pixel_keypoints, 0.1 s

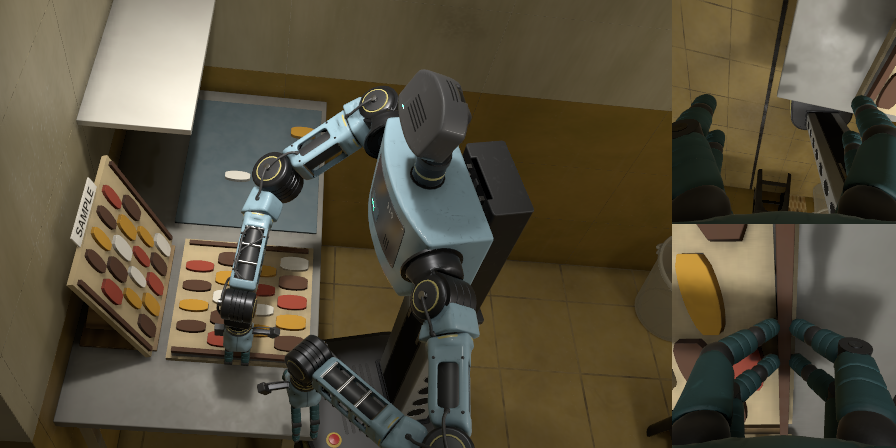R -229 301 1719, -11 58 80, -2 81 -59, 7, tips 19 -11 131, 19 12 131, -19 12 131, -19 -12 131. L -76 375 1526, -12 58 81, -20 -81 55, 112, tips 19 66 131, 19 -66 131, -19 -66 131, -19 66 131. Base. Camera 1628, 11 -58 -81

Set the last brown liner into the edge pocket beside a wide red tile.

R402655505404685503403697506t500507498i500489496m500490496r500509497 L468732500458724500468813500 B500500500
